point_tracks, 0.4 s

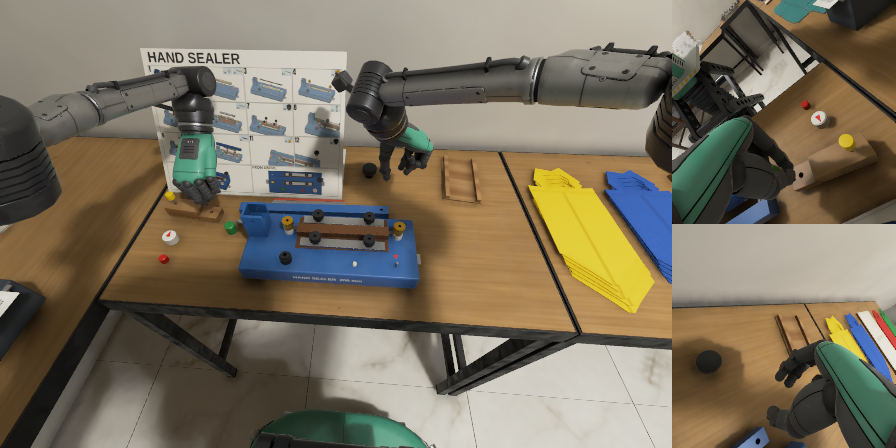R 125 -110 590, -1 63 77, 85 -40 35, 31, tips 15 24 125, 24 70 125, 7 70 125, -10 40 66, -21 39 59. L -277 -52 598, 1 61 79, 7 -79 61, 0, tips 15 -41 124, 17 -52 126, 6 -43 68, -10 -41 60, -21 -40 55. Base. Head 4 43. Camera 495, -1 -62 -79
0: (407.4, 116.6, 0.497)
1: (385.6, 174.1, 0.582)
2: (404.5, 165.8, 0.599)
3: (0.015, 0.024, 0.125)
4: (0.024, 0.070, 0.125)
5: (0.007, 0.070, 0.125)
6: (-0.010, 0.040, 0.066)
7: (-0.021, 0.039, 0.059)
10: (177.9, 152.0, 0.503)
11: (205.1, 194.7, 0.604)
12: (201.8, 201.7, 0.592)
13: (0.015, -0.041, 0.124)
14: (0.017, -0.052, 0.126)
15: (0.006, -0.043, 0.068)
16: (-0.010, -0.041, 0.060)
17: (-0.021, -0.040, 0.055)
base: (0.000, 0.000, 0.000)
head: (0.077, 0.746)

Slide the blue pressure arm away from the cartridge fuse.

0: (402.1, 121.9, 0.498)
1: (382.3, 182.0, 0.573)
2: (395.8, 170.9, 0.600)
5: (0.006, 0.070, 0.124)
6: (-0.010, 0.040, 0.065)
10: (177.9, 152.0, 0.503)
11: (205.2, 194.6, 0.604)
12: (201.8, 201.8, 0.591)
13: (0.015, -0.045, 0.123)
14: (0.017, -0.047, 0.124)
15: (0.006, -0.043, 0.069)
16: (-0.010, -0.042, 0.060)
